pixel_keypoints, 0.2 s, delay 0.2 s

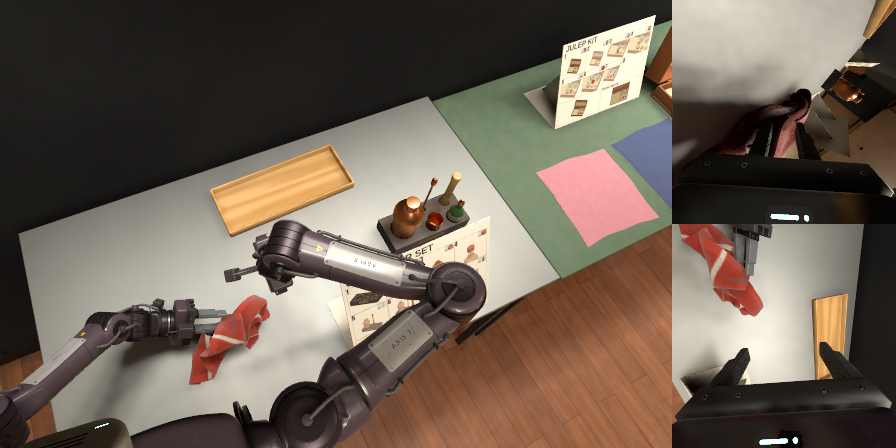R -153 94 1065, -22 11 97, -36 -93 3, 100. L -303 252 1221, 87 5 49, 28 -88 -39, 32. Base. Camera 1260, 6 -47 -88

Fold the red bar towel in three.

R438557500442596500423523500 L340646503388637508386647498
